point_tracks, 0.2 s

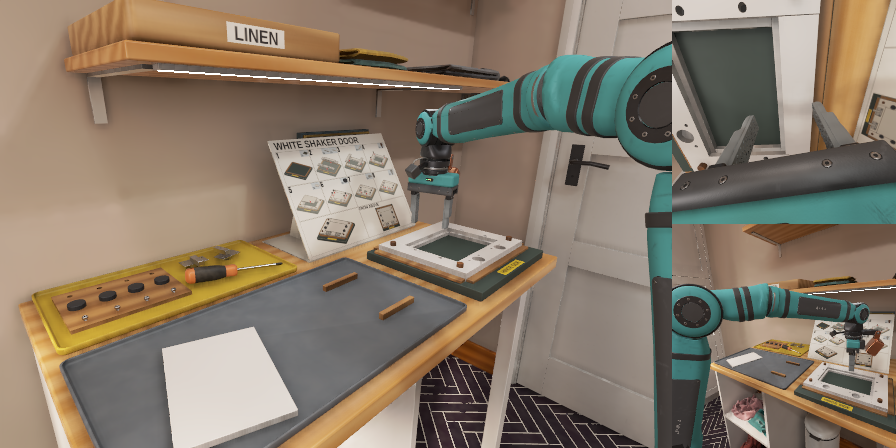R 233 -9 961, -1 95 30, -82 -18 54, 69. Base. Camera 352, 1 -95 -30
0: (432.8, 171.6, 0.925)
1: (446.2, 222.7, 0.937)
2: (412.1, 216.5, 0.985)
base: (0.000, 0.000, 0.000)

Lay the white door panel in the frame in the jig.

0: (418.8, 175.8, 0.868)
1: (440.8, 230.6, 0.877)
2: (390.6, 222.9, 0.930)
